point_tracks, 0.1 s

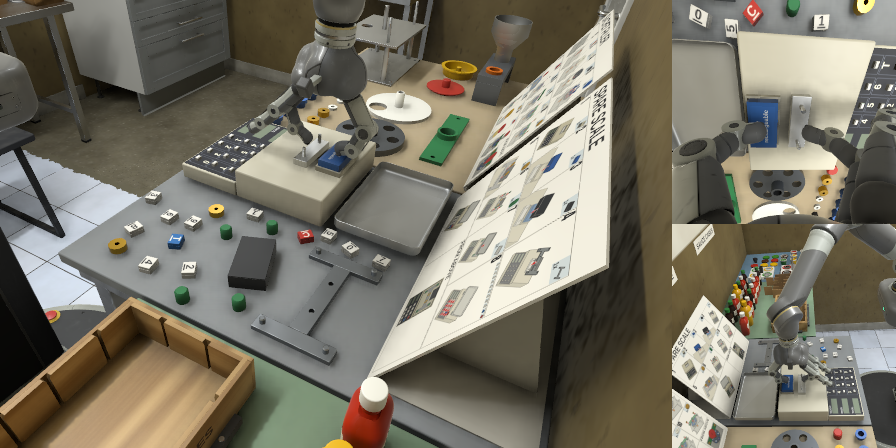R -21 -134 773, -11 76 64, -89 -36 28, 43, tips 0 -34 159, 30 121 160, 0 33 162, -30 121 160. Camera 470, 7 -77 -63
0: (329.7, 77.0, 0.696)
1: (339.0, 150.7, 0.764)
2: (306.3, 139.0, 0.782)
3: (0.000, -0.034, 0.159)
4: (0.030, 0.121, 0.160)
5: (0.000, 0.033, 0.162)
6: (-0.030, 0.121, 0.160)

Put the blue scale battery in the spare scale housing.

0: (328.4, 65.9, 0.672)
1: (340.6, 146.2, 0.734)
2: (301.7, 127.2, 0.766)
3: (0.000, -0.046, 0.166)
4: (0.030, 0.125, 0.156)
5: (0.000, 0.039, 0.166)
6: (-0.030, 0.125, 0.156)
